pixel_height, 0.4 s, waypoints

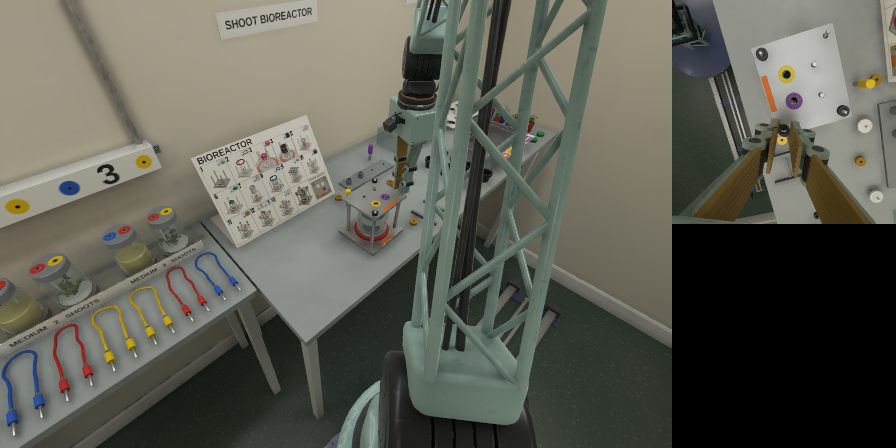R 194 544 733, 1 100 -1, -36 1 93, 17. Base. Camera 738, 0 69 72, 100 0 0

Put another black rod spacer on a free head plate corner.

R400187179501498501495 B500500500
